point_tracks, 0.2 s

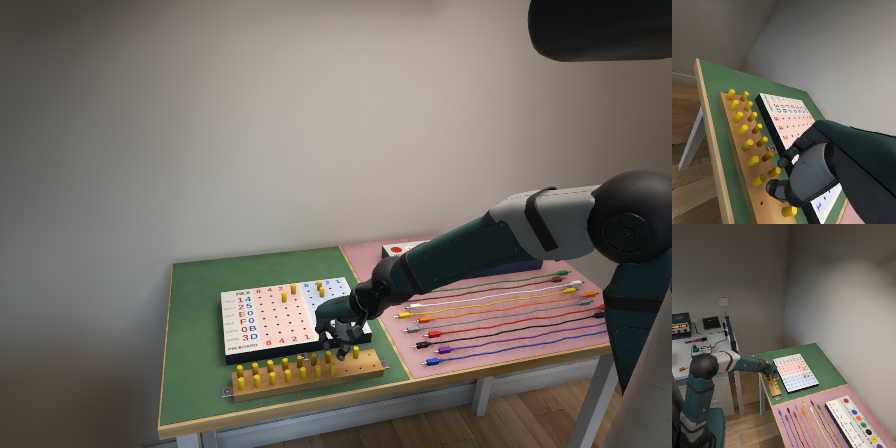R -5 240 897, -3 89 46, -73 -33 60, 11, tips 15 29 124, 15 65 126, 7 44 74. Camera 692, 3 -89 -45
0: (334.2, 296.8, 0.842)
1: (338.3, 351.7, 0.888)
2: (326.7, 343.9, 0.906)
3: (0.015, 0.029, 0.124)
4: (0.015, 0.065, 0.126)
5: (0.007, 0.044, 0.074)

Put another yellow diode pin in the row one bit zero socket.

0: (333.3, 307.8, 0.843)
1: (338.0, 362.3, 0.888)
2: (326.2, 354.4, 0.906)
4: (0.015, 0.066, 0.126)
